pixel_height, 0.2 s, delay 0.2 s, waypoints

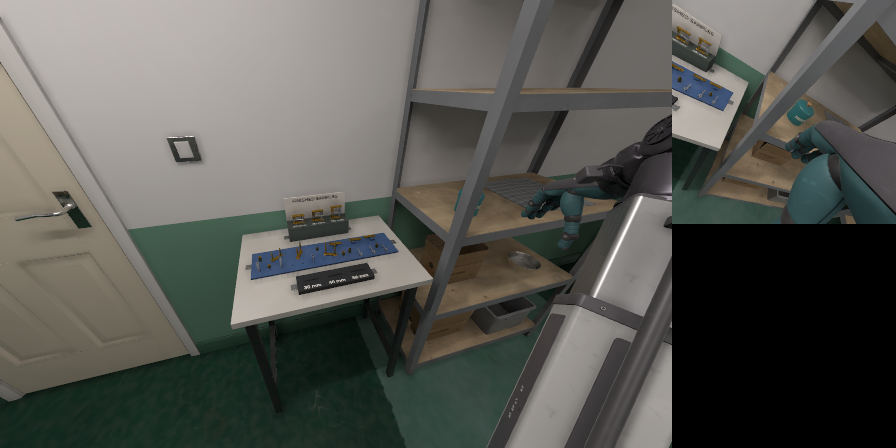R 445 261 402, 0 100 0, 9 0 100, 93, tips 15 -10 122, 21 103 119, 4 103 123, -13 104 120, -28 101 98. Base. Camera 594, 0 53 85, 100 0 0

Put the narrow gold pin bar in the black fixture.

R542225333500500500473t500500500i495500500m502436470r504428460l509432476 B501500500
